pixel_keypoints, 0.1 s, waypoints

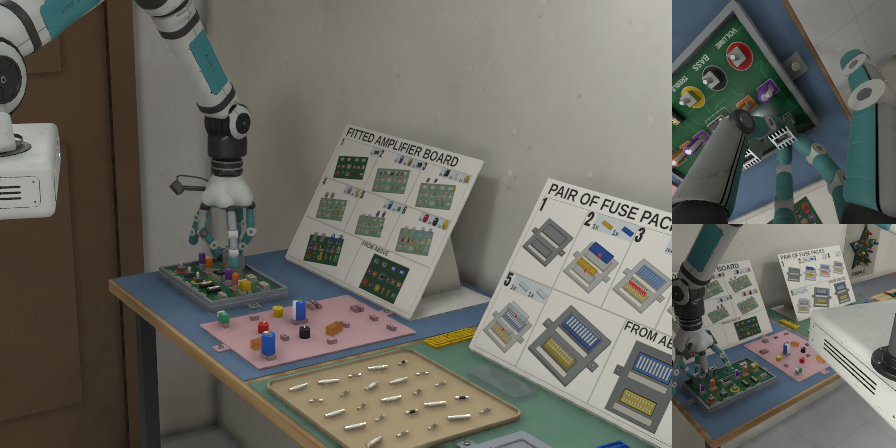R -213 48 2079, -4 97 26, 85 -11 52, 19, tips 0 -19 147, 89 -29 145, 10 15 146, -9 14 147, -89 -29 145. Base. Camera 650, 0 -96 -27

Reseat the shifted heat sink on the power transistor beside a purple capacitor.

R391447500380538499400534501t500500500i500500500m500501500r500501500l500500500 B500500500
